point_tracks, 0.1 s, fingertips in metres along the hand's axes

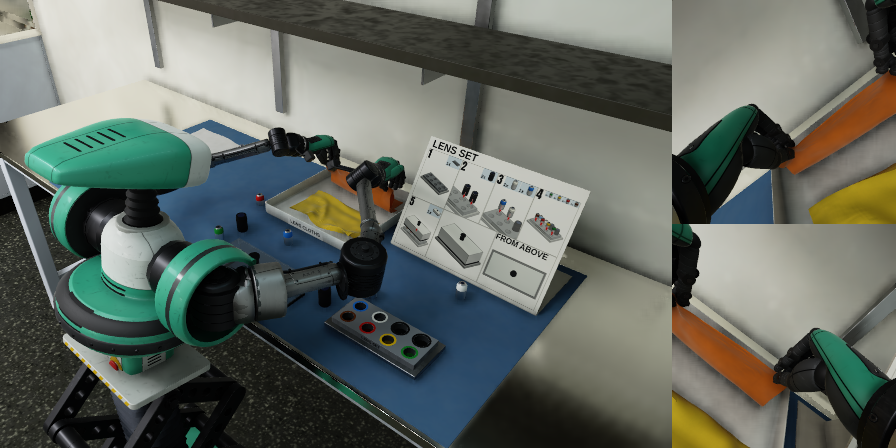R 143 -112 1627, 22 49 84, 46 -81 35, 0, tips 15 37 126, 21 52 126, 4 51 126, -13 47 122, -28 49 109. L -2 -178 1737, 38 58 72, -69 70 -20, 0, tips 15 -38 126, 22 -50 126, 4 -49 126, -13 -47 122, -28 -49 110. Base. Camera 906, 0 -83 -55
0: (378.9, 158.3, 1.526)
1: (384.1, 186.2, 1.624)
2: (387.2, 180.6, 1.631)
3 thumb: (0.015, 0.037, 0.126)
4 index: (0.021, 0.052, 0.126)
5 middle: (0.004, 0.051, 0.126)
6 ring: (-0.013, 0.047, 0.122)
7 little: (-0.028, 0.049, 0.109)
10: (318.4, 136.4, 1.651)
11: (332.1, 166.2, 1.735)
12: (336.7, 161.7, 1.739)
13 thumb: (0.015, -0.038, 0.126)
14 index: (0.022, -0.050, 0.126)
15 middle: (0.004, -0.049, 0.126)
16 ring: (-0.013, -0.047, 0.122)
17 little: (-0.028, -0.049, 0.110)
base: (0.000, 0.000, 0.000)

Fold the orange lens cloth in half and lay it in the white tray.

0: (378.6, 158.5, 1.526)
1: (383.7, 186.4, 1.623)
2: (386.8, 180.8, 1.630)
3 thumb: (0.016, 0.053, 0.121)
4 index: (0.020, 0.045, 0.124)
5 middle: (0.004, 0.046, 0.124)
10: (318.4, 136.3, 1.652)
11: (332.0, 166.3, 1.736)
12: (336.6, 161.8, 1.740)
13 thumb: (0.016, -0.052, 0.121)
14 index: (0.021, -0.043, 0.123)
15 middle: (0.005, -0.045, 0.124)
